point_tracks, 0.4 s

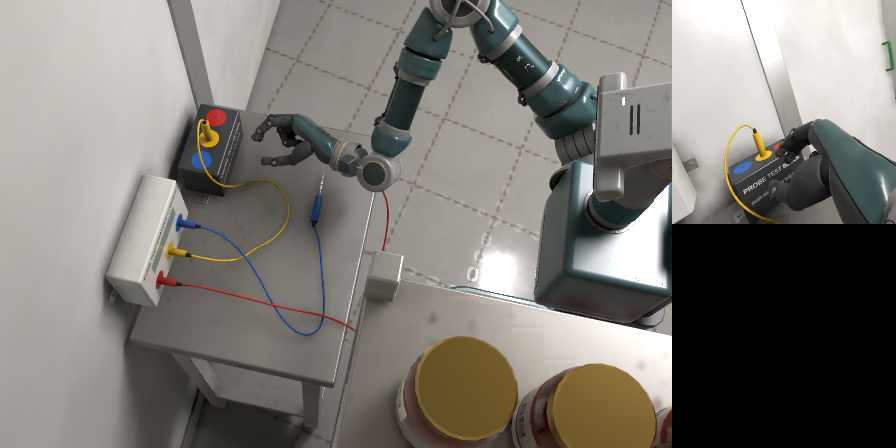R -133 -141 1265, -91 28 31, -29 -96 1, 30, tips 15 24 125, 24 69 125, 6 69 125, -10 41 66, -21 39 59. Base. Camera 1211, 3 -41 -91
0: (321.6, 126.2, 1.229)
1: (267.1, 159.9, 1.265)
2: (259.3, 134.4, 1.266)
3: (0.015, 0.024, 0.125)
4: (0.024, 0.069, 0.125)
5: (0.006, 0.069, 0.125)
6: (-0.010, 0.041, 0.066)
7: (-0.021, 0.039, 0.059)
base: (0.000, 0.000, 0.000)

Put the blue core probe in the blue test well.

0: (324.0, 121.9, 1.213)
1: (289.0, 168.5, 1.280)
2: (271.9, 147.5, 1.275)
5: (0.006, 0.070, 0.125)
